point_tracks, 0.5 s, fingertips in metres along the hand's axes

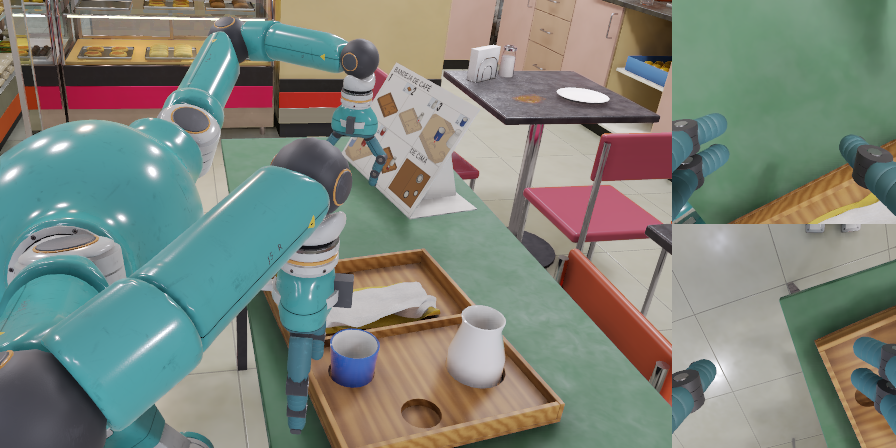R -36 165 692, -6 88 47, 5 -47 88, 92, tips 0 -55 145, 12 54 146, -12 54 146. L 30 -99 1316, -6 88 47, 96 18 -22, 75, tips 0 47 146, 12 -46 147, -12 -46 147. Base. Camera 1466, 6 -88 -47
0: (304.9, 284.2, 0.635)
1: (295.6, 417.5, 0.643)
2: (305.9, 345.1, 0.742)
3 thumb: (0.000, -0.055, 0.145)
4 index: (0.012, 0.054, 0.146)
5 middle: (-0.012, 0.054, 0.146)
10: (354.2, 117.1, 1.260)
11: (372.7, 177.9, 1.306)
12: (327.2, 170.1, 1.327)
13 thumb: (0.000, 0.047, 0.146)
14 index: (0.012, -0.046, 0.147)
15 middle: (-0.012, -0.046, 0.147)
base: (0.000, 0.000, 0.000)

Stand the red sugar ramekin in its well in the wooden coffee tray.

0: (304.9, 283.7, 0.636)
1: (295.6, 417.1, 0.643)
2: (305.9, 344.6, 0.742)
10: (354.1, 117.1, 1.260)
11: (372.8, 178.0, 1.307)
12: (326.9, 170.1, 1.327)
base: (-0.009, 0.036, 0.000)
